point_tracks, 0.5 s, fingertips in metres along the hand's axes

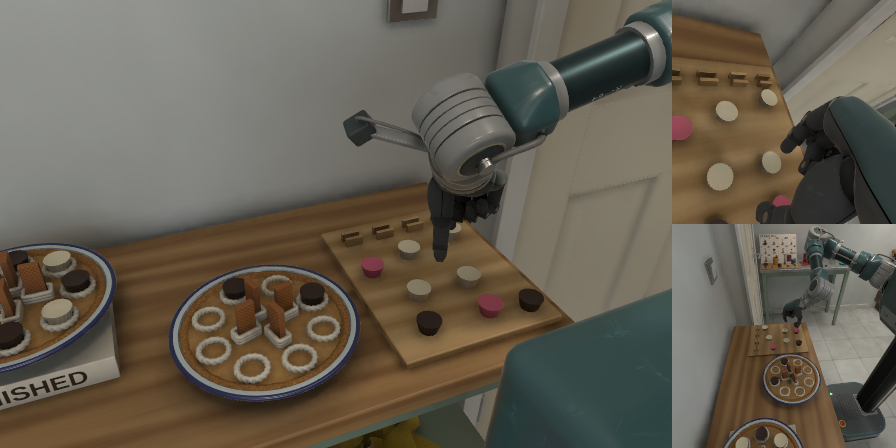R 134 13 702, 0 81 59, 36 -55 76, 32, tips 15 15 124, 15 79 125, 6 43 74, -10 40 66, -21 39 60. Base. Camera 528, 0 -83 -56
0: (457.1, 146.4, 0.631)
1: (440.7, 246.1, 0.682)
2: (449.6, 222.1, 0.721)
3 thumb: (0.015, 0.015, 0.124)
4 index: (0.015, 0.079, 0.125)
5 middle: (0.006, 0.043, 0.074)
6 ring: (-0.010, 0.040, 0.066)
7 little: (-0.021, 0.039, 0.060)
base: (0.000, 0.000, 0.000)

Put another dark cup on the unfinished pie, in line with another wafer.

0: (543.6, 177.6, 0.654)
1: (522.1, 271.9, 0.705)
2: (526.5, 247.3, 0.744)
3 thumb: (0.015, 0.014, 0.124)
4 index: (0.015, 0.080, 0.125)
